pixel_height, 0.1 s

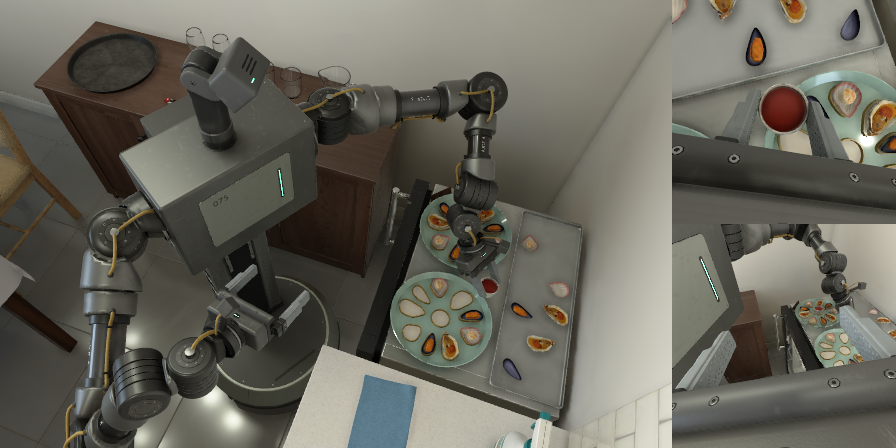R -106 835 402, 55 24 80, 84 -17 -52, 110. L 401 1192 573, 43 78 -47, -74 0 -67, 48. Base. Camera 1256, 0 84 54, 100 0 0

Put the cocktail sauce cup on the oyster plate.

R275284420 L467293061500500500496 B500500500
